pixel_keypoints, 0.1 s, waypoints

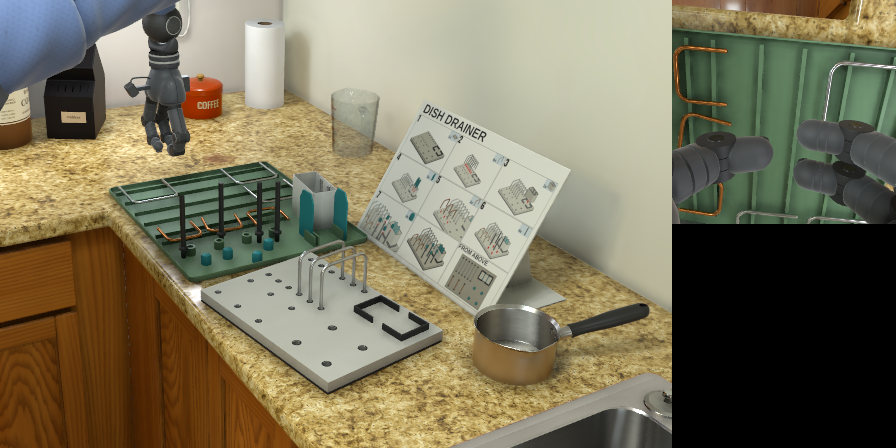R -342 -148 1911, -2 91 40, -54 -35 77, 15, tips 0 -19 158, 15 18 160, -15 18 160. Base. Camera 839, 4 -90 -43

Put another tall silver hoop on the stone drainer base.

R318334526326419526319412525t500500500i500500500m500499500 B500500500
